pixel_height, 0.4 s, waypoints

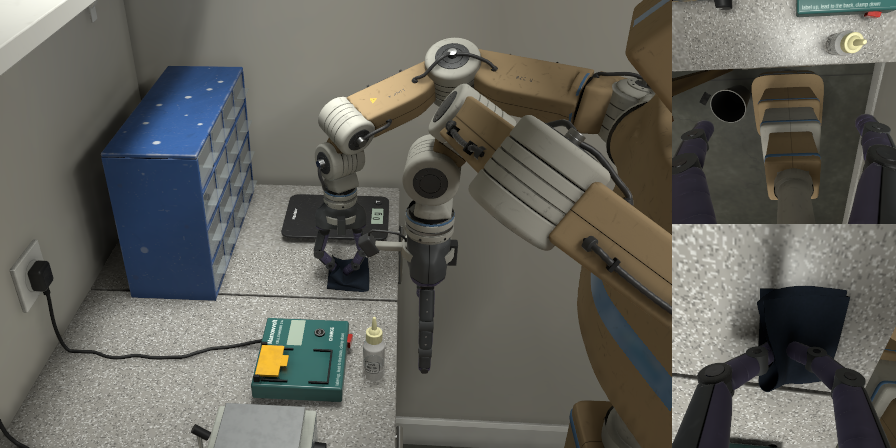R -3 813 1107, 0 100 0, 100 0 3, 4, tips 0 -11 146, 0 10 146. L 107 643 748, 0 100 0, 8 0 100, 126, tips 0 75 146, 0 -74 147. Camera 836, -1 54 84, 100 2 0

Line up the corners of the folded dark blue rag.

R339267023500500500508t500496500i500504500 L422322193500500500500
